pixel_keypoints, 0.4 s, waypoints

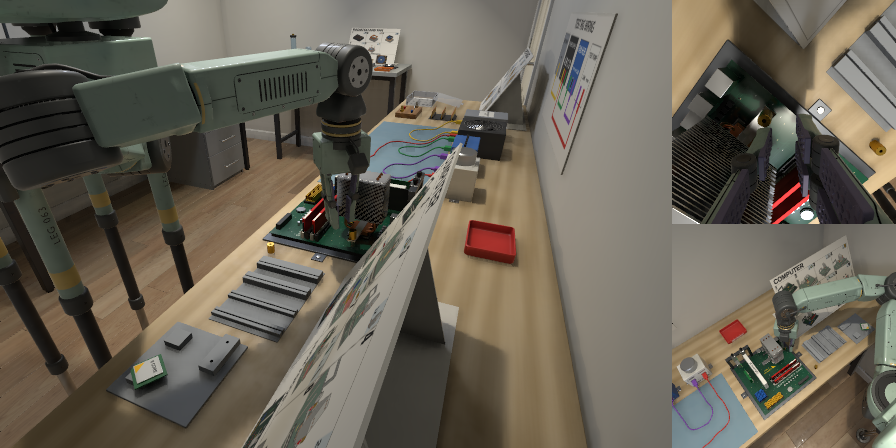R 9 -20 669, 1 84 54, -94 19 -28, 21. Base. Camera 410, 1 -86 -51

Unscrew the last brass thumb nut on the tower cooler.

R517406518528496507505496525 B500500500
